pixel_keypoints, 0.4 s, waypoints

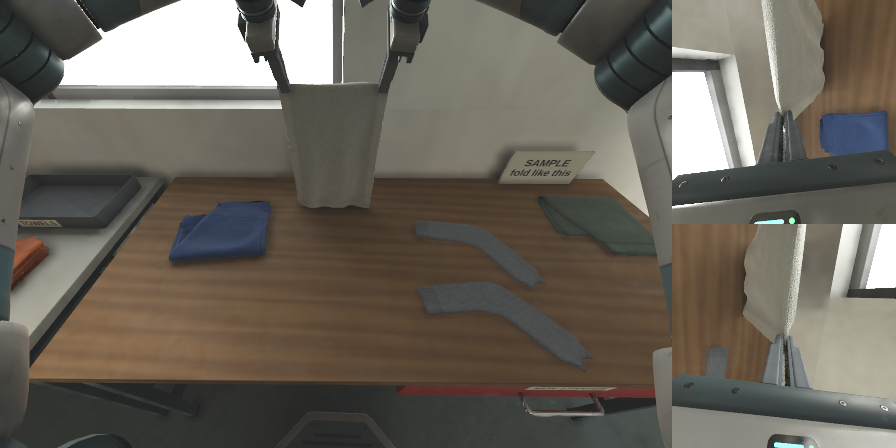R 117 -340 612, -7 28 96, 5 -96 28, 4. L -128 -342 614, 8 28 96, 3 96 -28, 4. Base. Head 2 46. Camera 1439, 0 -69 -72

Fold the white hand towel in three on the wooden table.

R561270509546339506546330504 L430270509448339506448331504 B500500500 E501500
